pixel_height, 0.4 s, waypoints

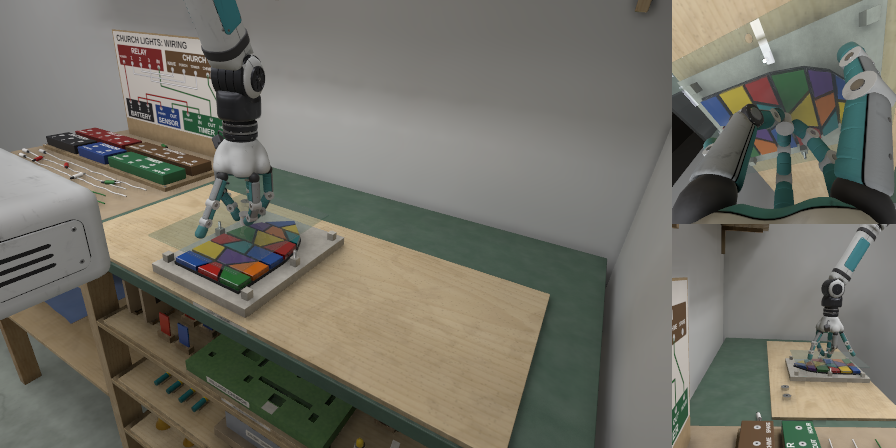R -158 342 718, -1 100 0, 96 1 -28, 13, tips 0 -12 146, 89 -29 145, 9 13 146, -9 13 147, -97 -31 142. Base. Camera 438, 2 44 90, 100 -5 0

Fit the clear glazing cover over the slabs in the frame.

R253217096500500499487t500515491i500500500m493490493r508488492l498499498 B500500500
